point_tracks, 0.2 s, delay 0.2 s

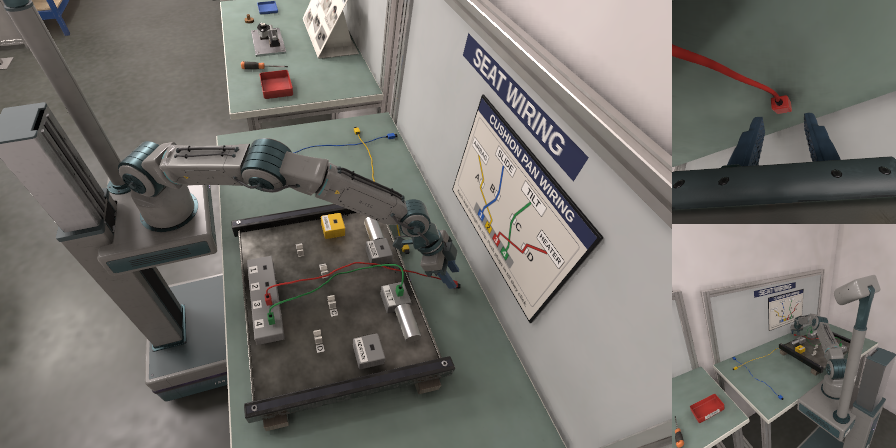R 304 136 1025, 55 67 49, 33 -72 60, 42. Base. Camera 918, 0 -64 -77
0: (431.6, 245.7, 0.966)
1: (449.6, 284.9, 1.006)
2: (453.3, 265.9, 1.044)
base: (0.000, 0.000, 0.000)

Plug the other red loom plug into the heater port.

0: (433.8, 251.1, 0.973)
1: (448.9, 289.5, 1.019)
2: (452.2, 270.4, 1.057)
